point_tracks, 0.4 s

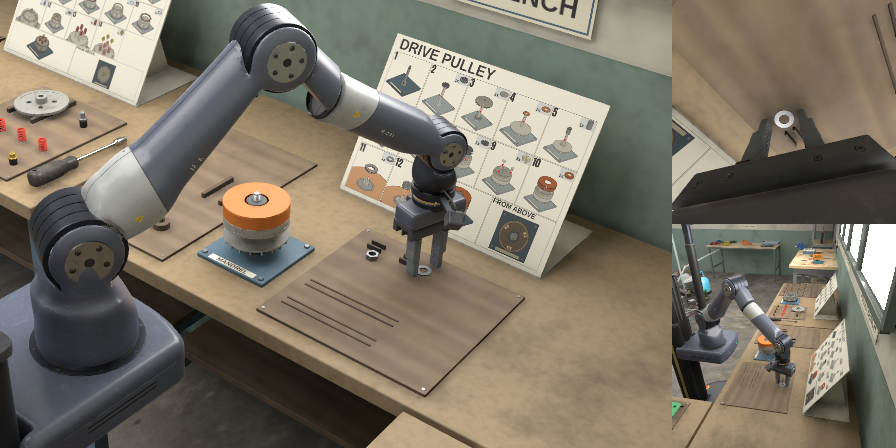R 145 65 1724, -5 84 54, -82 27 -50, 39. Base. Camera 1000, 5 -84 -54
0: (430.9, 200.1, 1.659)
1: (437.3, 257.2, 1.739)
2: (409.2, 267.8, 1.709)
base: (0.000, 0.000, 0.000)

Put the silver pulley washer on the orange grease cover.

0: (430.8, 202.4, 1.661)
1: (437.3, 259.3, 1.741)
2: (409.2, 270.0, 1.711)
